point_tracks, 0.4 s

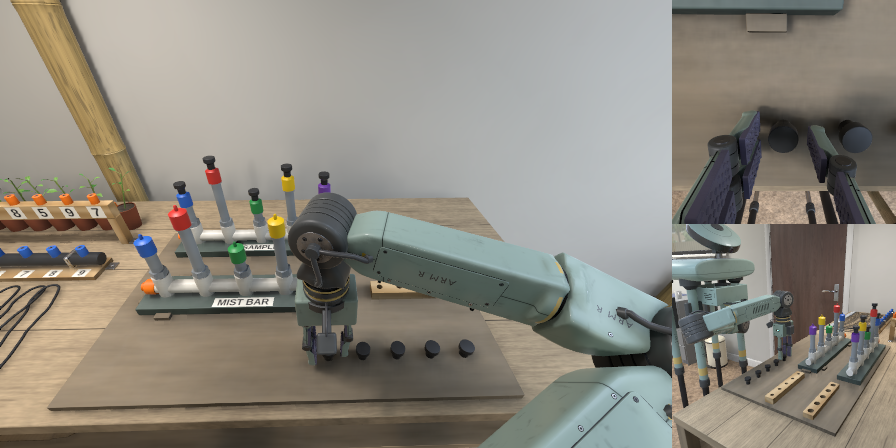R -13 207 469, 0 81 58, 100 -2 2, 40. Base. Head 0 35. Camera 485, 0 -82 -58
0: (325.8, 298.8, 0.399)
1: (309.7, 345.9, 0.468)
2: (345.1, 345.0, 0.469)
base: (0.000, 0.000, 0.000)
head: (0.003, 0.618)

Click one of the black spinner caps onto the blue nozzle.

0: (325.9, 303.5, 0.405)
1: (309.8, 349.1, 0.474)
2: (344.8, 348.3, 0.476)
head: (0.004, 0.616)
